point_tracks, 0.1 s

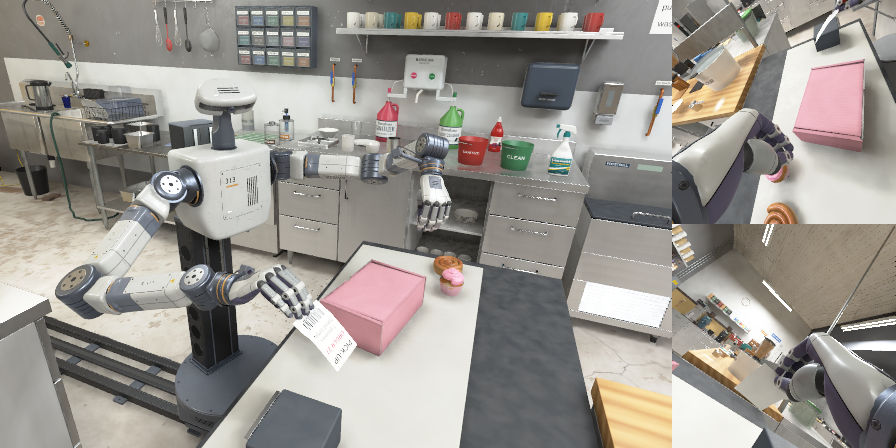R -57 154 745, 79 58 -20, 46 -78 -43, 0, tips 15 41 124, 20 53 125, 4 51 125, -12 46 121, -28 49 109. L 229 6 1100, -17 91 37, -11 -39 91, 0, tips 15 -43 124, 21 -54 125, 4 -50 125, -12 -51 122, -28 -53 109. Camera 1484, 3 -92 -39
0: (254.3, 267.9, 0.770)
1: (301.4, 310.9, 0.750)
2: (306.0, 303.3, 0.741)
3: (0.015, 0.041, 0.124)
4: (0.020, 0.053, 0.125)
5: (0.004, 0.051, 0.125)
6: (-0.012, 0.046, 0.121)
7: (-0.028, 0.049, 0.109)
10: (431.3, 182.8, 1.056)
11: (418.7, 223.6, 1.109)
12: (420.9, 226.6, 1.091)
13: (0.015, -0.043, 0.124)
14: (0.021, -0.054, 0.125)
15: (0.004, -0.050, 0.125)
16: (-0.012, -0.051, 0.122)
17: (-0.028, -0.053, 0.109)

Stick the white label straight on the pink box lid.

0: (274.0, 256.6, 0.817)
1: (318.3, 297.2, 0.795)
2: (322.9, 289.9, 0.787)
3: (0.016, 0.051, 0.120)
4: (0.020, 0.048, 0.123)
5: (0.004, 0.047, 0.124)
6: (-0.012, 0.047, 0.121)
7: (-0.028, 0.050, 0.109)
10: (431.3, 182.9, 1.055)
11: (418.7, 223.8, 1.109)
12: (421.0, 226.7, 1.090)
13: (0.015, -0.046, 0.123)
14: (0.021, -0.051, 0.125)
15: (0.004, -0.049, 0.125)
